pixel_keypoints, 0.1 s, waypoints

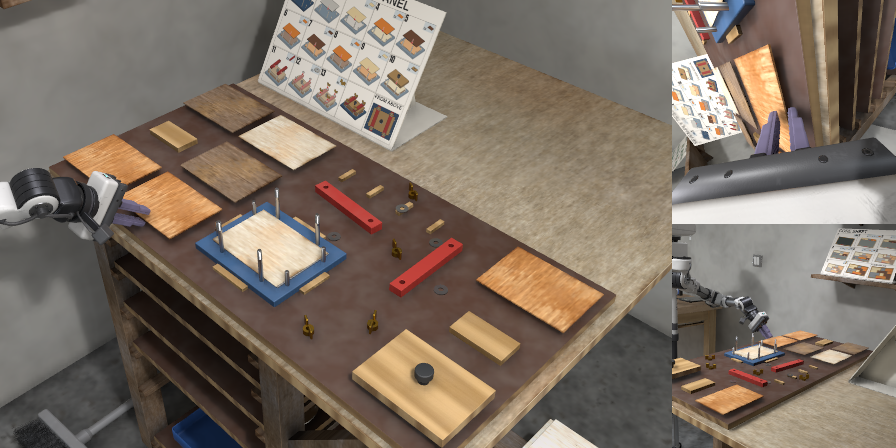R -358 -16 1481, 55 15 82, -45 88 14, 13. Base. Camera 1837, 0 -77 -63

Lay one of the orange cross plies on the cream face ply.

R254468502310473502302497502 B500500500
